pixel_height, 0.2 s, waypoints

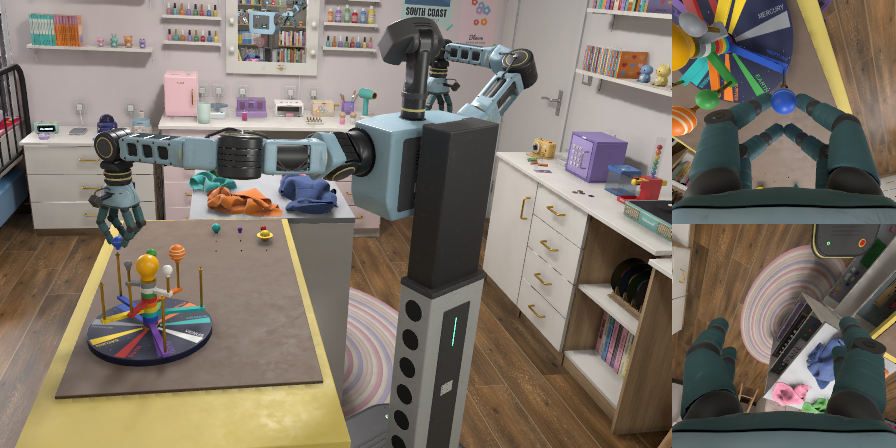R 351 394 2088, 0 100 0, -76 0 -65, 112, tips 19 -66 131, 19 66 131, -19 66 131, -19 -66 131. L -467 571 1338, 0 100 0, -94 0 35, 20, tips 18 18 131, 19 -19 131, -19 -7 128, -19 7 128. Base. Camera 766, 2 36 93, 100 -5 0

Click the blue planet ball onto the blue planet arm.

R432116371i500500500m500500500 L121240187500500500485t500492498i500513496m500501500r500499500 B500500500
